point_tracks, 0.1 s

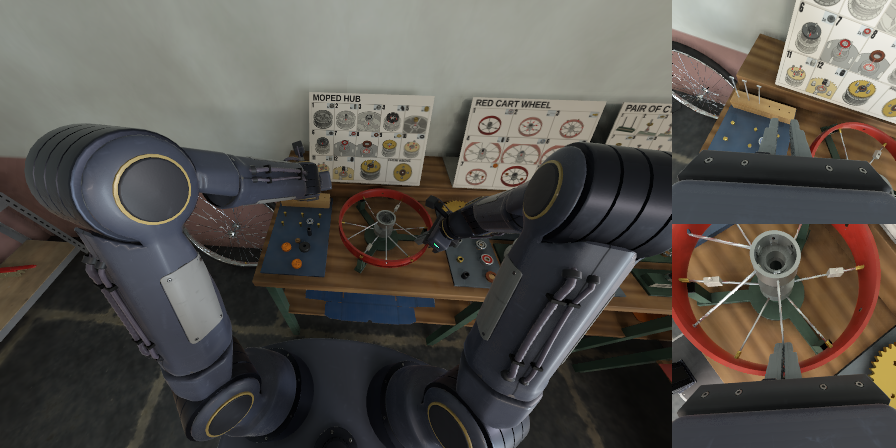R 260 49 722, -30 30 91, 59 -69 42, 2. L -68 -119 715, 0 -13 99, 99 -16 -2, 16. Base. Head 5 52. Camera 679, 0 -62 -79
0: (447.8, 227.9, 0.614)
1: (417.7, 241.4, 0.718)
2: (420.8, 236.3, 0.727)
10: (308.1, 182.3, 0.596)
11: (318.4, 183.0, 0.714)
12: (306.8, 185.0, 0.715)
base: (0.000, 0.000, 0.000)
head: (0.087, 0.906)

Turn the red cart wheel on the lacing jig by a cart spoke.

0: (448.7, 228.3, 0.613)
1: (418.7, 241.7, 0.718)
2: (421.5, 237.0, 0.726)
10: (300.7, 185.4, 0.605)
11: (312.4, 183.2, 0.723)
12: (300.9, 184.5, 0.724)
